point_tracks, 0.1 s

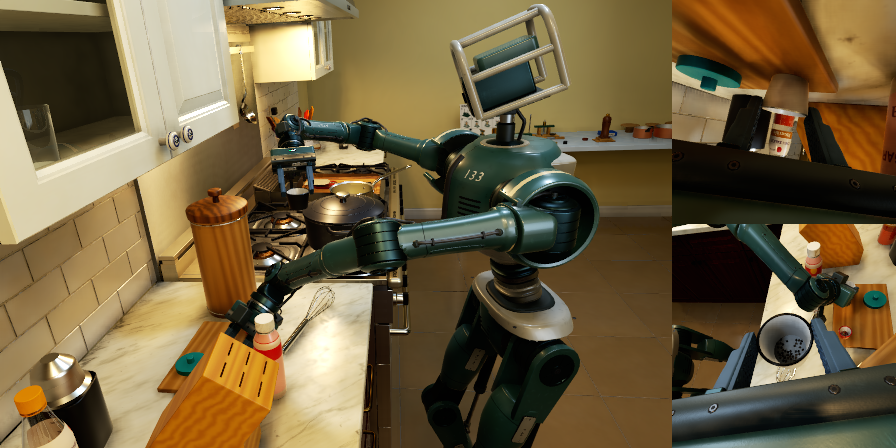R -94 -84 1097, 15 83 -54, -99 10 -12, 57. L -232 284 931, -54 78 -31, 71 23 -66, 46. Base. Camera 1565, -6 -92 -38
0: (291.4, 151.9, 1.161)
1: (311.9, 187.1, 1.102)
2: (280.4, 190.0, 1.092)
10: (257.1, 311.3, 0.967)
11: (231.5, 367.4, 0.909)
12: (214.0, 353.5, 0.953)
base: (0.000, 0.000, 0.000)

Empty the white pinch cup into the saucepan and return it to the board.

0: (291.4, 151.9, 1.161)
1: (311.0, 187.1, 1.101)
2: (281.4, 189.8, 1.092)
10: (255.6, 301.8, 0.958)
11: (229.1, 357.4, 0.901)
12: (212.8, 344.7, 0.942)
